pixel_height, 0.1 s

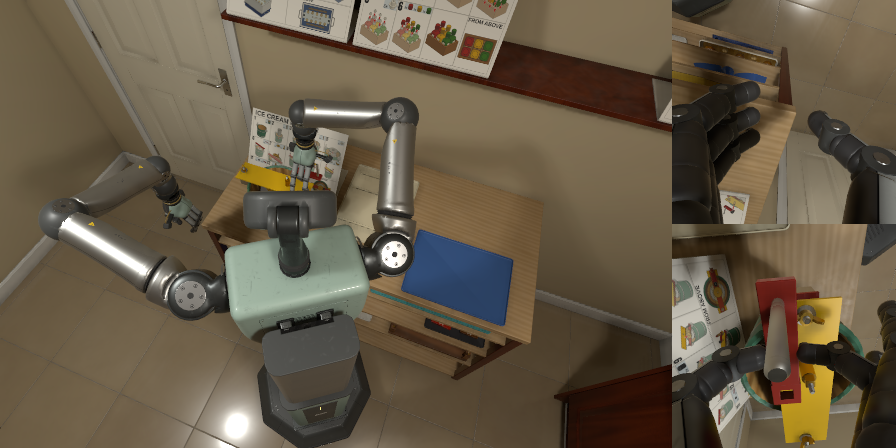R -72 1038 853, 1 100 -5, -35 -4 -94, 20, tips 0 -20 128, 23 80 144, 0 17 130, -23 80 145. L -506 1156 716, 0 100 1, -98 0 18, 40, tips 0 30 145, 23 -28 147, 0 -28 146, -23 -28 147. Base. Camera 1327, 2 85 53, 100 -3 0

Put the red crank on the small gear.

R305174289500500500485t500502499i500500500m500495498r500500500 L186222171500500500501t500500500i500499500m500499500r500499500 B500500500
